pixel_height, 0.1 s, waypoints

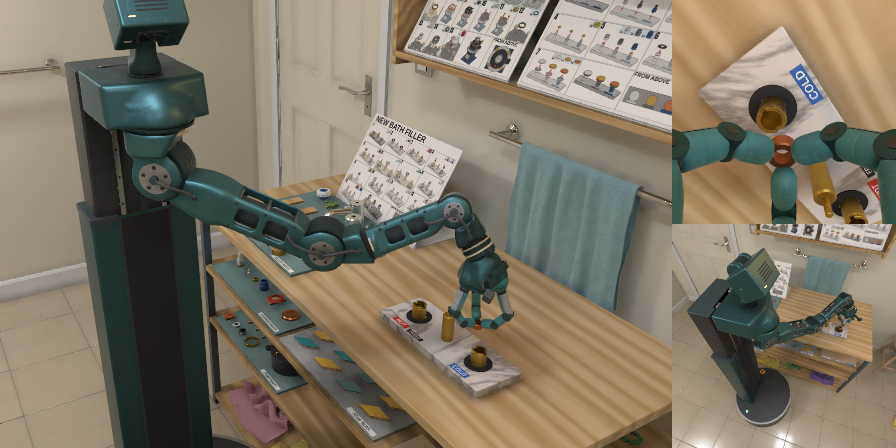R 291 776 1190, 0 100 0, -82 -1 57, 15, tips 0 -17 136, 13 7 137, -14 8 136. Base. Camera 899, 1 42 91, 100 -1 0

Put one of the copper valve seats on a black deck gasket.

R479326114500491499485t500504498i492498496m508497495 B500500500
